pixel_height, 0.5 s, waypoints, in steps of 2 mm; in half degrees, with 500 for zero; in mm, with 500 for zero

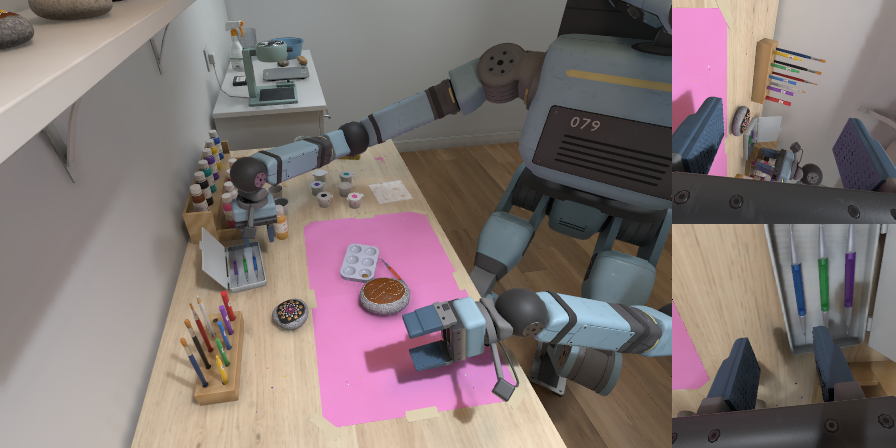R -205 574 669, -3 100 -1, -96 -4 -29, 47. L 116 518 332, -96 21 -17, -21 -98 -4, 94. Camera 1397, -2 63 78, 100 3 0

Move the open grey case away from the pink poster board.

R258214443501500500547 L415342440
